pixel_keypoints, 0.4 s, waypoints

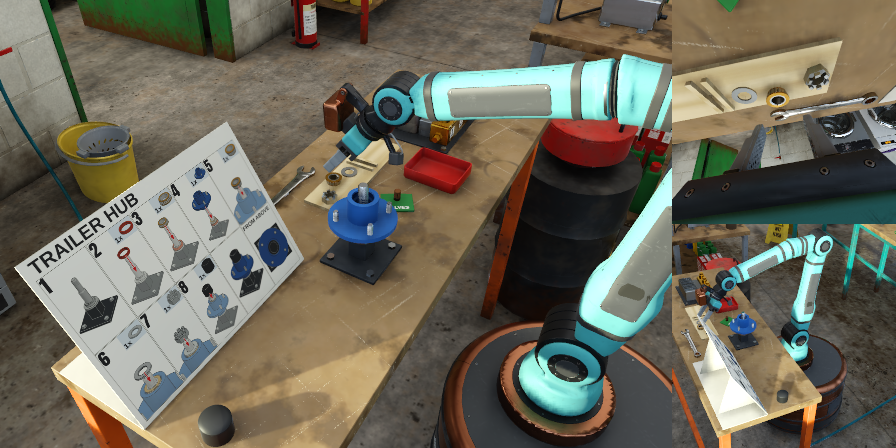R 2 -142 1243, -53 42 73, -47 58 -67, 53. Base. Camera 1644, -1 -76 -65

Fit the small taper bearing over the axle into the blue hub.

R527380530504410527489435528 B500500500
